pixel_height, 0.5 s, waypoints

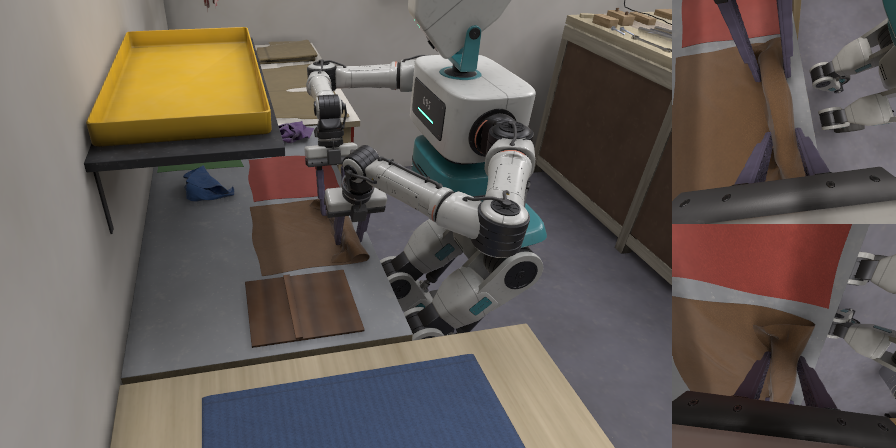R 7 737 1153, 7 94 -33, 98 0 21, 48. L 40 736 1028, -7 94 34, 98 0 21, 42. Base. Camera 756, 1 56 83, 100 -1 0

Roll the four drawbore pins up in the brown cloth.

R334208019500500500492 L347236019500501500498 B500500500
